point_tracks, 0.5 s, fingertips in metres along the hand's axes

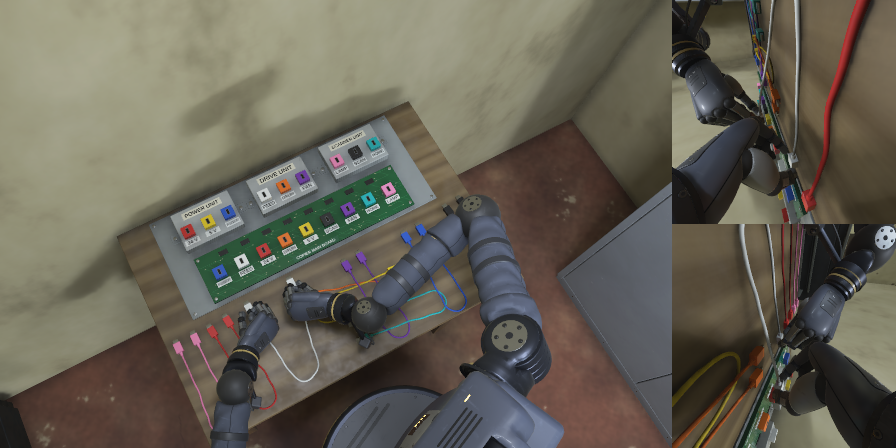R -97 147 1483, -39 -49 78, -89 42 -18, 4, tips 15 33 124, 16 59 126, 6 45 63, -10 43 56, -22 42 51. L -195 201 1490, -43 -48 76, -86 47 -20, 13, tips 15 -27 124, 15 -66 126, 6 -43 74, -10 -40 66, -22 -39 60. Base. Camera 1489, 3 -35 -94
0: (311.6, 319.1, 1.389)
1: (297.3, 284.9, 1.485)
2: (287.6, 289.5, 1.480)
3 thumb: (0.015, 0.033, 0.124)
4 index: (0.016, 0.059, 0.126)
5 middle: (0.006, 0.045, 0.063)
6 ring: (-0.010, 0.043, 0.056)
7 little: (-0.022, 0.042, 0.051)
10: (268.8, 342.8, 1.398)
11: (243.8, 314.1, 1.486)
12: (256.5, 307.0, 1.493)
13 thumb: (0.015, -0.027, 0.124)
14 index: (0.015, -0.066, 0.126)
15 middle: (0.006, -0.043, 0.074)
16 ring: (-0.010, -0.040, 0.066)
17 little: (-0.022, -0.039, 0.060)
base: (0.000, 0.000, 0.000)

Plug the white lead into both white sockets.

0: (311.5, 319.1, 1.389)
1: (296.3, 285.3, 1.484)
2: (288.5, 289.2, 1.481)
3 thumb: (0.017, 0.050, 0.119)
4 index: (0.019, 0.042, 0.119)
10: (269.2, 343.2, 1.405)
11: (245.2, 314.1, 1.494)
12: (255.6, 308.2, 1.499)
13 thumb: (0.015, -0.031, 0.124)
14 index: (0.015, -0.062, 0.126)
16 ring: (-0.010, -0.040, 0.065)
17 little: (-0.021, -0.039, 0.059)
